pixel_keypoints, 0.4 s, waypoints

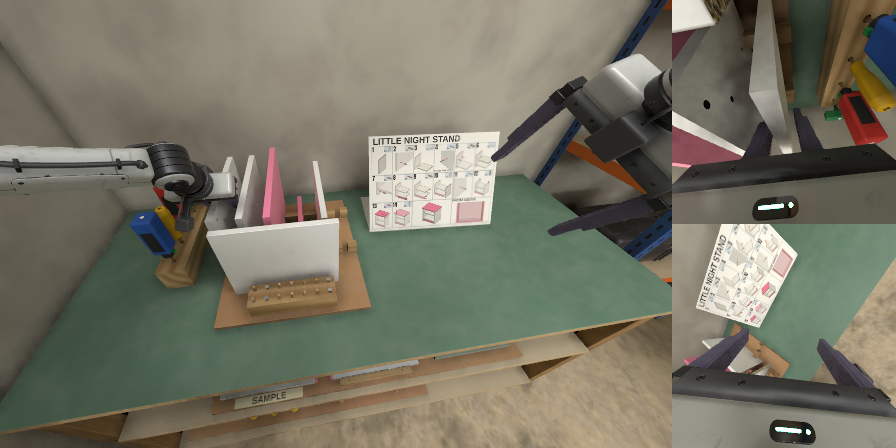R 298 -54 376, -4 31 95, 45 86 -26, 128. L -291 -53 651, -9 15 98, -99 10 -11, 36. Base. Head 6 43. Camera 586, 0 -73 -69

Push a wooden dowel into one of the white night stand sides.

R781372501 L371450501386469504394468498 B500500500
